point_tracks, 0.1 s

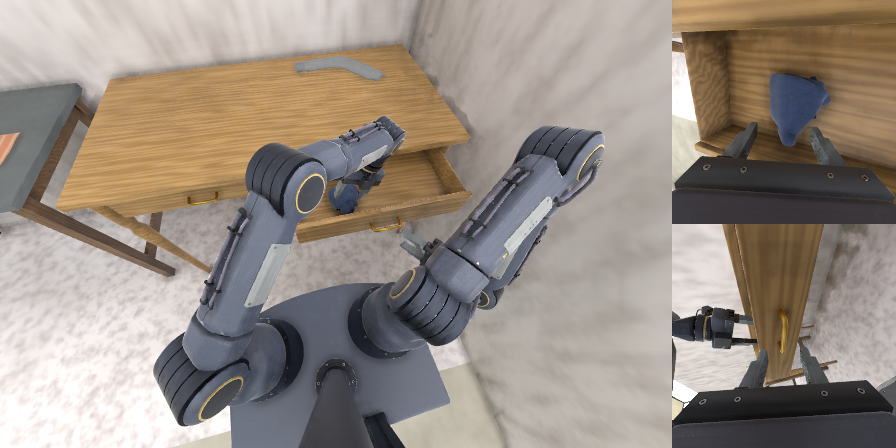R 204 48 667, -66 -49 57, 18 63 76, 45. L 43 -92 712, -34 52 79, 92 -2 40, 75. Base. Camera 1344, 0 -48 -88
0: (442.6, 263.7, 0.599)
1: (405.3, 232.6, 0.642)
2: (404.1, 245.4, 0.692)
10: (365.6, 166.3, 0.617)
11: (361.8, 194.2, 0.731)
12: (334.8, 193.1, 0.693)
base: (0.000, 0.000, 0.000)

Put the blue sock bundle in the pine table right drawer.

0: (442.6, 263.7, 0.599)
1: (405.2, 232.6, 0.642)
2: (404.0, 245.5, 0.691)
10: (361.8, 155.1, 0.567)
11: (363.8, 185.5, 0.682)
12: (333.7, 186.8, 0.653)
